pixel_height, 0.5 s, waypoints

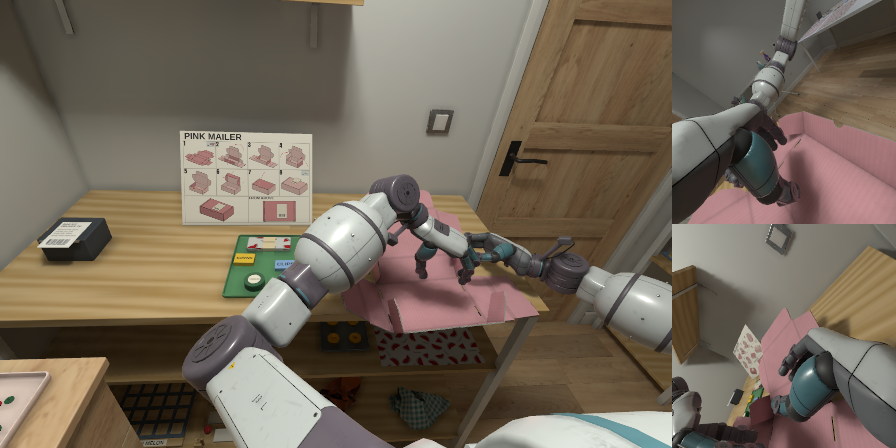R 375 547 703, -98 3 -19, -19 13 97, 37, tips 21 30 153, 30 86 155, 6 87 154. L 293 546 605, 19 98 11, -96 16 22, 70, tips 22 -13 153, 30 -104 155, 6 -103 155. Base. Camera 649, 3 56 83, 100 -6 0

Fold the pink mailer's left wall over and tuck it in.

R462250103500500500499t500500500i500500500m500500500 L479294126496460448501t500500500i500499500m500500500 B500500500
